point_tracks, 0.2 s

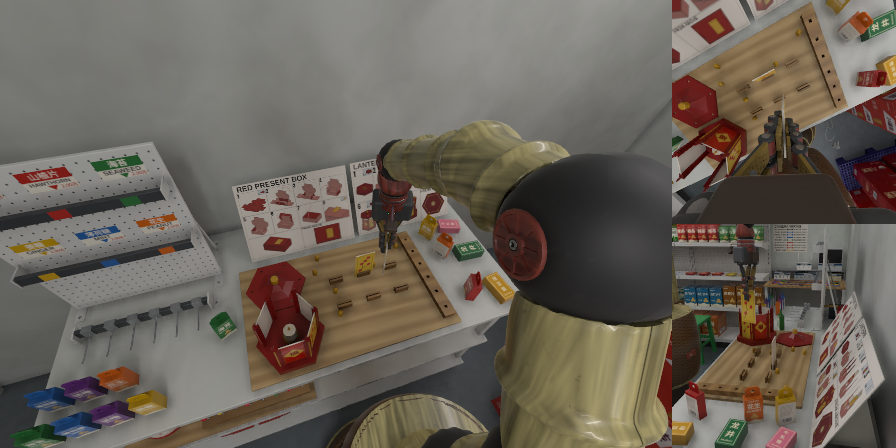R 137 52 793, 5 65 76, 99 6 -11, 2. Camera 945, 0 -66 -75
0: (389.5, 212.4, 0.702)
1: (381.3, 241.8, 0.794)
2: (389.3, 242.4, 0.792)

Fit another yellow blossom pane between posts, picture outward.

0: (373.3, 213.4, 0.689)
1: (367.4, 244.2, 0.779)
2: (374.6, 242.8, 0.781)
